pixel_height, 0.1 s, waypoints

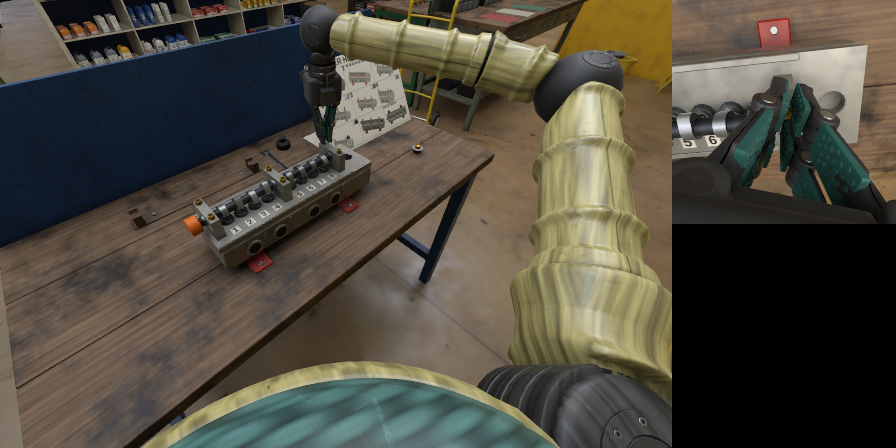R -33 386 696, -1 100 0, 94 0 34, 6. Base. Camera 571, 0 73 68, 100 0 0

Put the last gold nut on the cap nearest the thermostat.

R323134180501500500494 B500500500
